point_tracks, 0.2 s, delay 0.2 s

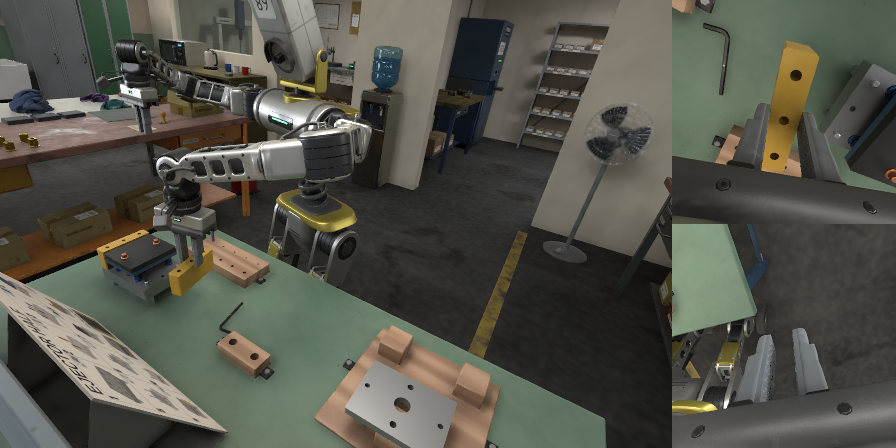R -574 -286 1056, -8 88 47, -82 -33 47, 17. L -314 74 761, -9 87 48, -95 -22 23, 26. Base. Camera 590, 9 -88 -47
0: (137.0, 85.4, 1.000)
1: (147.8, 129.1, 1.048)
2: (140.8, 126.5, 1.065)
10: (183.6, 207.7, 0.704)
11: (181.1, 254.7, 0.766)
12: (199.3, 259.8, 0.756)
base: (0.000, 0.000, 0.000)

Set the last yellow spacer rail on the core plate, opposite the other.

0: (137.2, 85.3, 1.000)
1: (148.0, 128.9, 1.048)
2: (141.0, 126.4, 1.066)
10: (165.3, 204.0, 0.708)
11: (170.2, 252.0, 0.770)
12: (176.5, 255.1, 0.762)
